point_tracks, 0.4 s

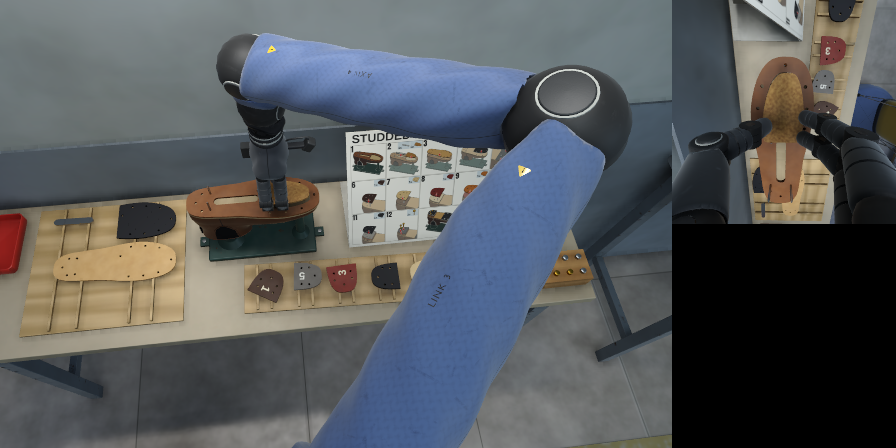R -125 -75 1030, -2 45 89, 6 89 -45, 33, tips 0 -27 177, 15 28 178, -15 28 178. Base. Camera 1898, 2 -46 -89
0: (268.8, 153.5, 0.923)
1: (274.4, 176.1, 1.042)
2: (274.6, 198.1, 1.018)
3: (0.000, -0.027, 0.177)
4: (0.015, 0.028, 0.178)
5: (-0.015, 0.028, 0.178)
base: (0.000, 0.000, 0.000)

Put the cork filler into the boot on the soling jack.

0: (269.1, 156.9, 0.936)
1: (275.0, 181.8, 1.052)
2: (275.2, 197.4, 1.035)
3: (0.000, -0.020, 0.175)
4: (0.015, 0.023, 0.177)
5: (-0.015, 0.024, 0.176)
